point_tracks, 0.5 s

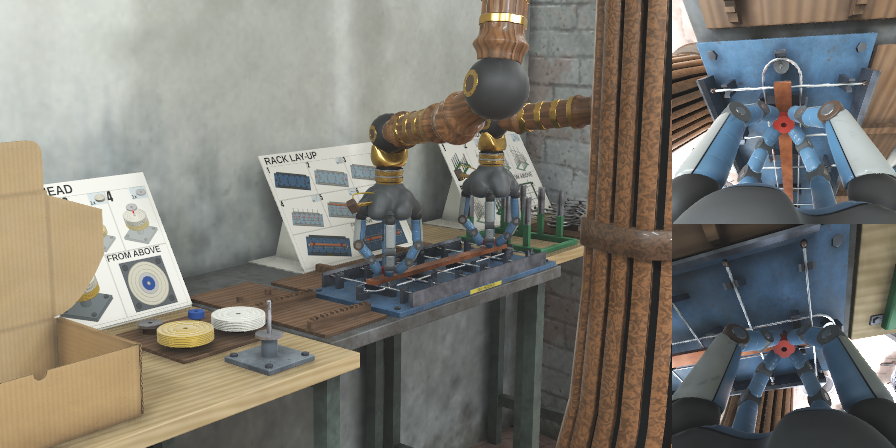R 366 37 2381, 0 98 19, 99 3 -16, 23, tips 0 -21 177, 22 -1 177, 2 22 178, -21 2 177. L 110 90 2105, 0 98 19, -100 0 0, 24, tips 0 22 178, 22 -1 178, -1 -22 178, -22 1 179. Base. Camera 1353, 0 -98 -19
0: (489.6, 188.8, 2.359)
1: (479.0, 238.2, 2.385)
2: (497.4, 238.7, 2.378)
3: (0.000, -0.021, 0.177)
4: (0.022, -0.001, 0.177)
5: (0.002, 0.022, 0.178)
6: (-0.021, 0.002, 0.177)
10: (387.7, 209.6, 2.082)
11: (376.7, 265.6, 2.105)
12: (397.8, 265.5, 2.105)
13: (0.000, 0.022, 0.178)
14: (0.022, -0.001, 0.178)
15: (-0.001, -0.022, 0.178)
16: (-0.022, 0.001, 0.179)
base: (0.000, 0.000, 0.000)

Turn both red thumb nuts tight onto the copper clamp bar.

0: (489.6, 188.6, 2.359)
1: (482.1, 238.1, 2.384)
2: (494.2, 238.5, 2.379)
3: (0.000, -0.005, 0.167)
4: (-0.003, 0.007, 0.162)
5: (-0.005, -0.003, 0.161)
6: (0.003, -0.006, 0.162)
10: (387.6, 208.9, 2.081)
11: (375.1, 266.2, 2.094)
12: (399.3, 263.7, 2.115)
13: (0.000, 0.030, 0.179)
14: (0.030, 0.000, 0.178)
15: (-0.001, -0.030, 0.178)
16: (-0.030, 0.001, 0.179)
